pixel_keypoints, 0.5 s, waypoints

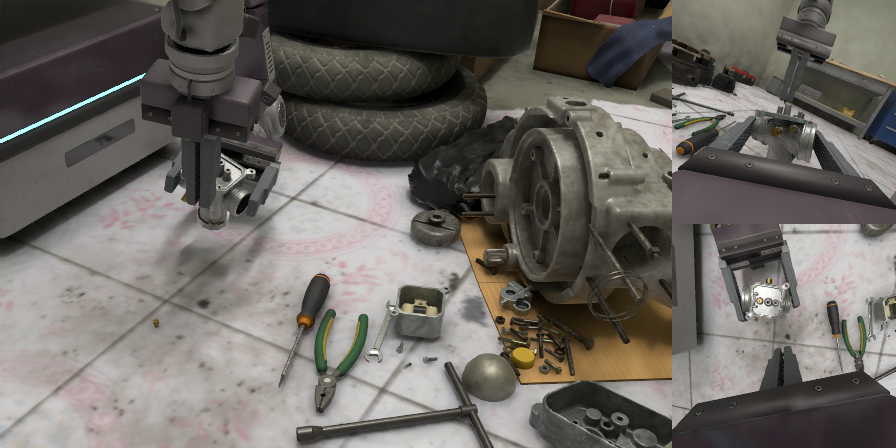R -150 -35 855, -12 75 65, 97 23 -8, 4. L -153 -40 955, -15 48 -86, -96 -28 0, 94. Camera 598, 3 -85 -53

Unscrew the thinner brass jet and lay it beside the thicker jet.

R347405510349536506355551492 L402392500337433499417468499
